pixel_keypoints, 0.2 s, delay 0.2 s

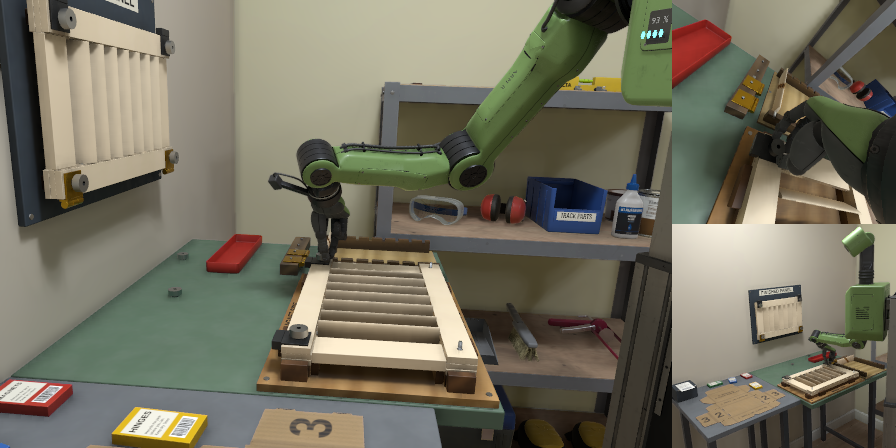R -20 60 1048, 0 98 21, 27 -21 94, 11, tips 10 29 123, 30 61 125, 5 49 121, -10 43 56. Base. Camera 364, 4 -97 -23

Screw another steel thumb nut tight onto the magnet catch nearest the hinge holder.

R488457500484548488491538512t506490502i495510501m501527504r500499505 B500500500
